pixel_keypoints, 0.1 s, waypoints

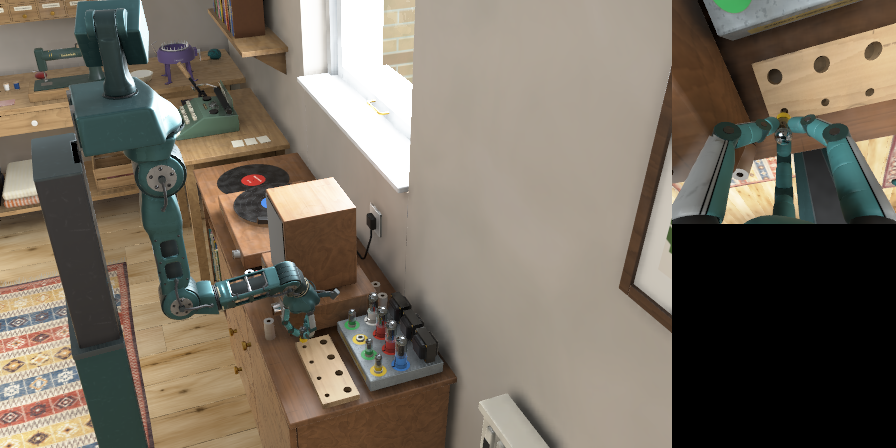R -90 296 1885, 3 85 52, -42 48 -77, 14, tips 0 -15 151, 12 7 152, -14 8 151. Base. Camera 1295, -2 -85 -52

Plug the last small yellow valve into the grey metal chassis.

R467604498473650500467662497t500526484i468481473m532481474 B500500500
